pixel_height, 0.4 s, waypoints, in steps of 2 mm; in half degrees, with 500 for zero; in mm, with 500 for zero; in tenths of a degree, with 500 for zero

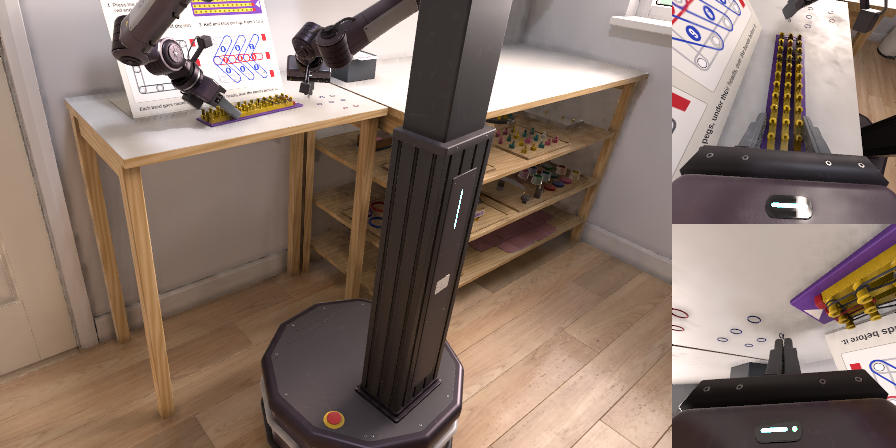R -50 388 1370, -2 74 67, -100 0 -3, 1. L -234 396 1182, 52 68 52, 71 1 -71, 50. Base. Camera 1216, 3 51 86, 100 -7 0

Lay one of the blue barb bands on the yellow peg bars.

R304092409500500500508 L228114404497501502500 B499500500
